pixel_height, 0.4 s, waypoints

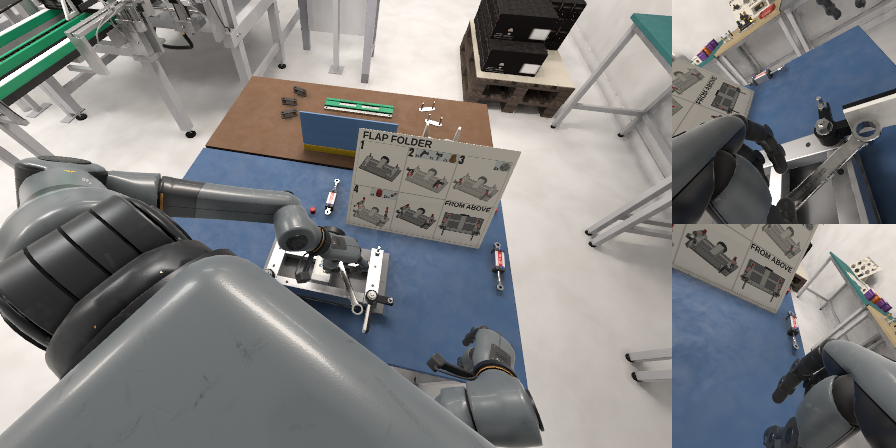R 275 616 67, 1 100 0, 65 0 76, 12, tips 17 27 124, 25 66 125, 6 44 74, -13 40 67. L 24 652 266, 2 100 -5, -98 1 -18, 13, tips 17 -26 107, 26 -66 108, 6 -44 75, -13 -40 66. Base. Head 36 58. Camera 744, 0 85 53, 100 0 0

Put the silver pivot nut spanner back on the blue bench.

R466352128500500500499t500500500i500500499m500500499r500500499 L342268091500450503499t500500500i500500500m500500500r500500500 B500500500
